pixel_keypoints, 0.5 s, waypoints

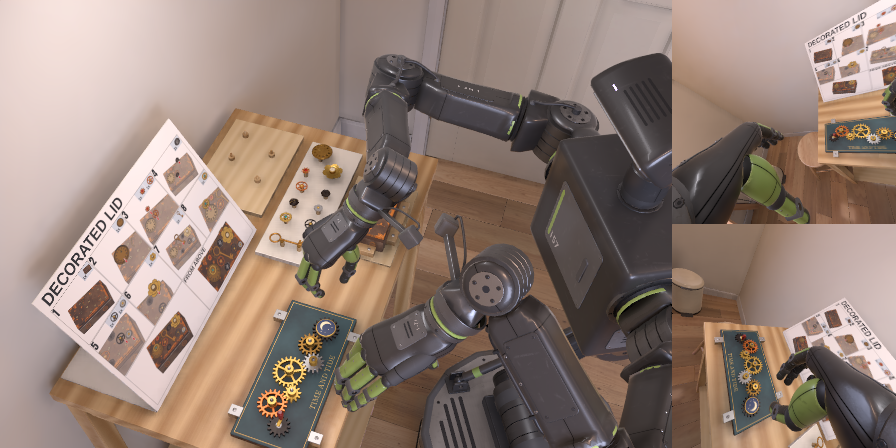R -8 96 1165, 0 64 77, -90 33 -28, 32, tips 15 24 124, 24 70 125, 6 70 125, -10 40 66, -22 39 59. L 66 188 904, 0 63 78, 97 -18 15, 96, tips 15 12 123, 21 -106 124, 4 -106 125, -13 -107 122, -28 -104 102. Base. Camera 1148, 1 -63 -78

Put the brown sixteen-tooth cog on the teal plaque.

R496512498511572499480590497t499500500i500500500m500500500r500500500l500500500 L556647500594705499507733501 B500500500
